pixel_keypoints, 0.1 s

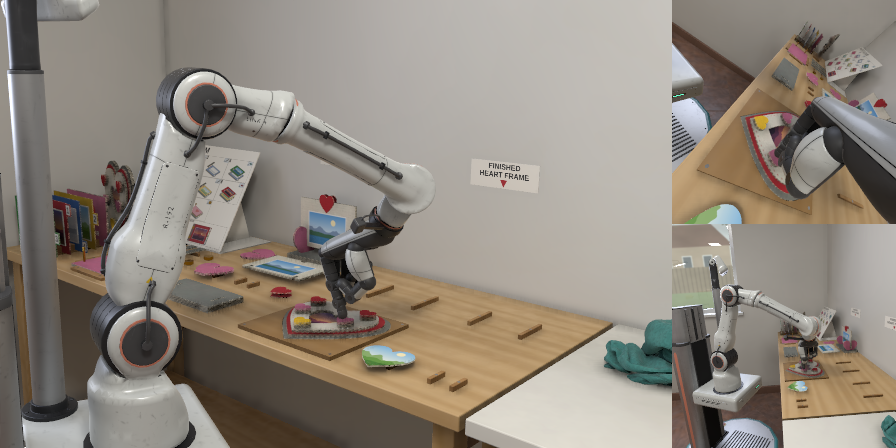R 14 166 1486, -3 97 22, -70 -18 70, 0, tips 30 63 114, 25 65 176, 9 62 105, -14 57 94, -31 55 85. Base. Camera 1310, 1 -98 -21

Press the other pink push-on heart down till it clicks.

R508550501510640501502636501t501500500i499503502m500500501r500500500l500500500 B500500500
